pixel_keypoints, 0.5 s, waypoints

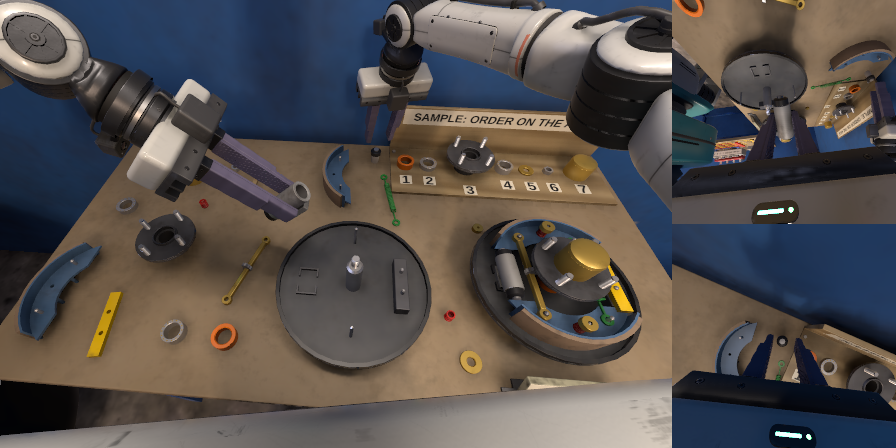R 100 -206 671, -5 37 93, 98 -15 11, 39. L -66 -31 392, 70 44 56, 5 -81 58, 28. Base. Head -4 54. Camera 506, 0 -58 -81

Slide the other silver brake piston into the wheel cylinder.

R549335556527389547551385547 L366386501452455479450472520 B500500500
